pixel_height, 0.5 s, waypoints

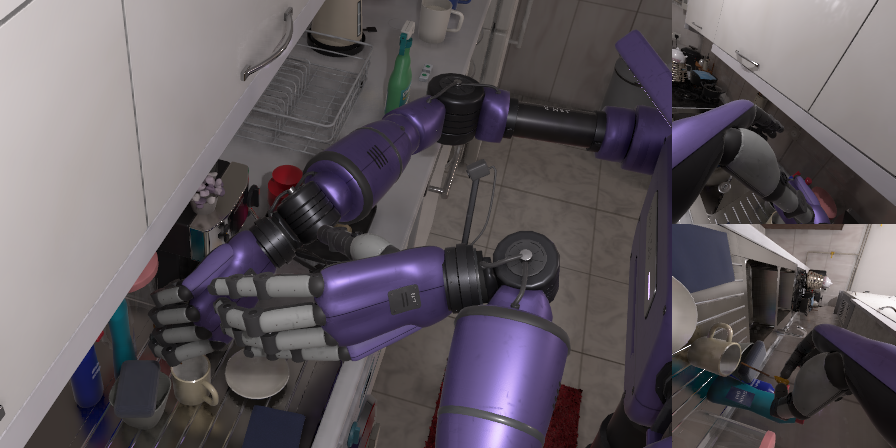R -230 1119 908, -84 53 10, -12 0 -99, 3, tips 30 60 195, 31 101 198, 11 78 112, -18 75 100, -38 72 91. L -15 820 792, -68 43 60, 69 9 72, 168, tips 26 19 216, 37 -182 218, 7 -183 219, -22 -184 213, -49 -181 180. Camera 1308, 5 68 73, 100 -8 0

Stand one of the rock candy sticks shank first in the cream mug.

R168351126500500500497t500505498i500495498m500500500r500500499l501501499 L279263487500500500500
